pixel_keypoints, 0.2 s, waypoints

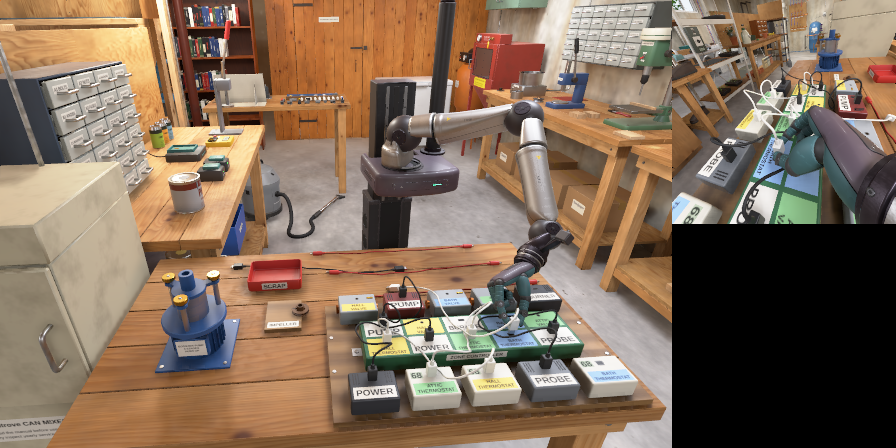R 383 208 863, -4 95 -31, -99 -8 -10, 5, tips 15 33 124, 16 60 125, 6 45 62, -10 43 56, -22 41 51. Base. Camera 670, -1 -89 -45

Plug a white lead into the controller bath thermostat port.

R669565505678646504670645505t502516495i502485495m500500501r500499500l500500500 B500500500
